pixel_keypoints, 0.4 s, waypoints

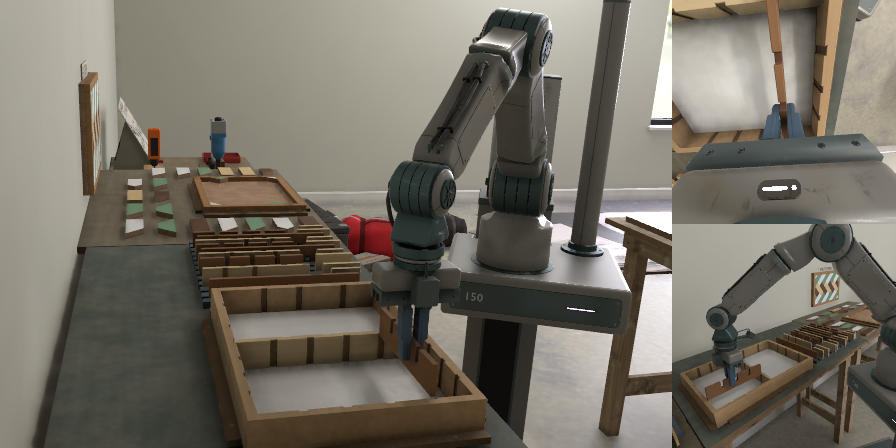R 103 172 1007, -4 97 23, 97 -2 26, 8. Base. Camera 502, 5 -96 -26

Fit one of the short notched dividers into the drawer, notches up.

R579569501566694504579692502 B500500500
